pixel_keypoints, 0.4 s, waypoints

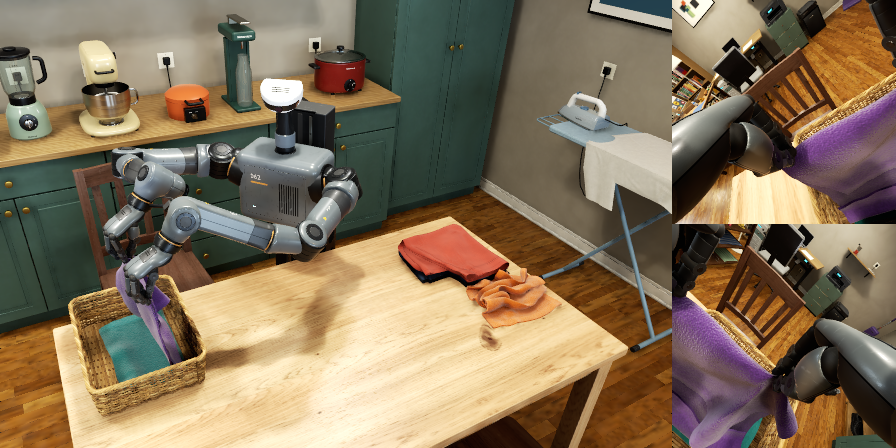R -551 85 1462, -7 86 50, -77 27 -58, 0, tips 15 37 124, 24 51 125, 6 51 125, -13 48 121. L -460 168 1340, -8 87 49, 83 -22 52, 0, tips 15 -39 124, 23 -46 123, 6 -54 127, -13 -48 121. Base. Camera 1915, 3 -85 -53

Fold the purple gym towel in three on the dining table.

R283471489t506536482i498477489m500489494r500500500 L302523488313585490302590487t506464482i499517491m500516492r499499500 B500500500
